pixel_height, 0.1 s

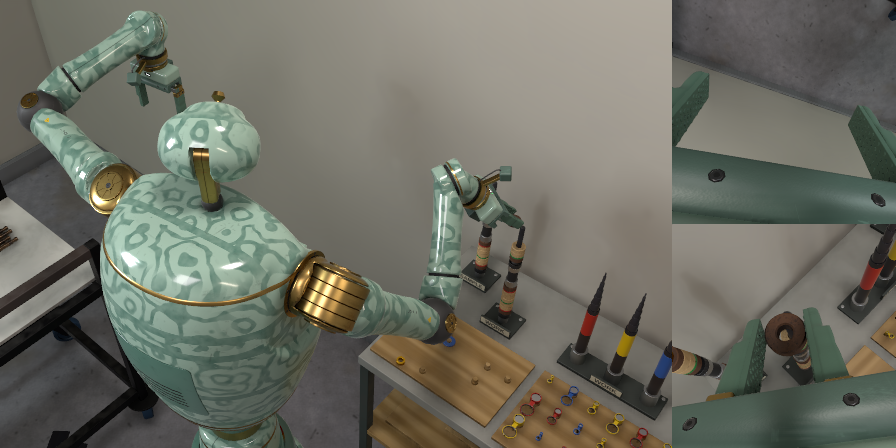R 375 1165 1229, 74 66 16, 23 -2 -97, 31. L -426 1058 1504, 0 100 0, -84 0 54, 110. Base. Camera 1536, -1 69 72, 100 1 0

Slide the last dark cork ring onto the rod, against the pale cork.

R521217366500500500491 L162107478 B500500500
